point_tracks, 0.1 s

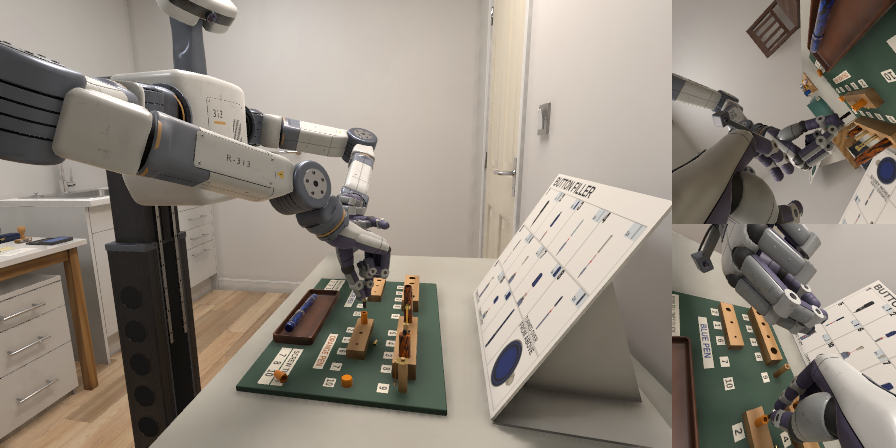R 47 115 663, 10 97 22, 84 -20 50, 0, tips 15 41 125, 17 55 126, 6 43 69, -10 41 61, -22 40 55. L 71 5 722, 60 13 -79, 80 -14 59, 30, tips 15 -24 124, 24 -69 126, 6 -69 125, -10 -40 66, -22 -39 60. Base. Camera 1121, -3 -98 -18
0: (355.9, 221.9, 0.637)
1: (357.6, 291.3, 0.658)
2: (367.0, 287.9, 0.668)
3: (0.015, 0.041, 0.125)
4: (0.017, 0.055, 0.126)
5: (0.006, 0.043, 0.069)
6: (-0.010, 0.041, 0.061)
7: (-0.022, 0.040, 0.055)
10: (334.2, 218.0, 0.816)
11: (382.4, 223.8, 0.736)
12: (362.7, 227.5, 0.707)
13: (0.015, -0.024, 0.124)
14: (0.024, -0.069, 0.126)
15: (0.006, -0.069, 0.125)
16: (-0.010, -0.040, 0.066)
17: (-0.022, -0.039, 0.060)
base: (0.000, 0.000, 0.000)

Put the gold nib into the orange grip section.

0: (355.4, 222.5, 0.637)
1: (357.1, 291.9, 0.658)
2: (366.4, 288.5, 0.668)
3: (0.016, 0.048, 0.123)
4: (0.017, 0.049, 0.124)
6: (-0.010, 0.040, 0.062)
7: (-0.021, 0.040, 0.055)
10: (334.3, 218.0, 0.816)
11: (382.5, 223.8, 0.736)
12: (362.7, 227.6, 0.707)
14: (0.024, -0.070, 0.125)
16: (-0.010, -0.040, 0.065)
17: (-0.021, -0.039, 0.060)
